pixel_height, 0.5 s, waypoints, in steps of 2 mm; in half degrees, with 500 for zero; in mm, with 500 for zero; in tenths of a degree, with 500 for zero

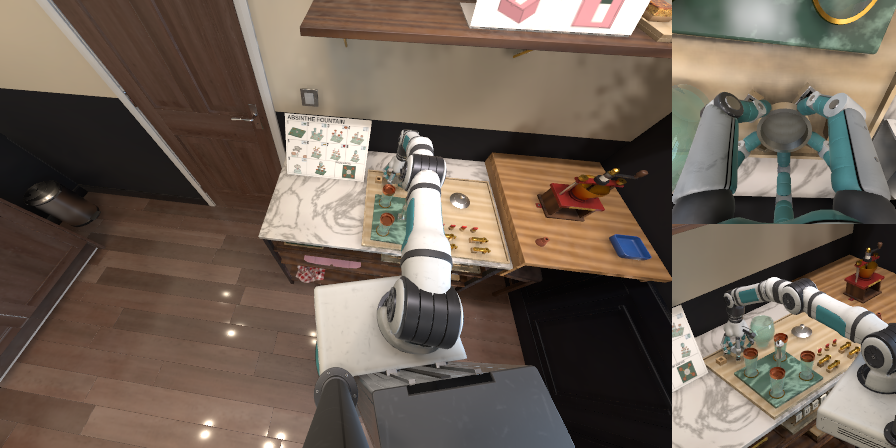R 305 885 782, 0 100 0, -52 0 86, 59, tips 0 -38 146, 37 -12 146, 22 31 146, -22 30 146, -35 -11 146. Base. Camera 1792, 0 86 50, 100 0 0

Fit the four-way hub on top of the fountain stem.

R399170495500501500485t500517494i479507492m486480491r513481491l521506492
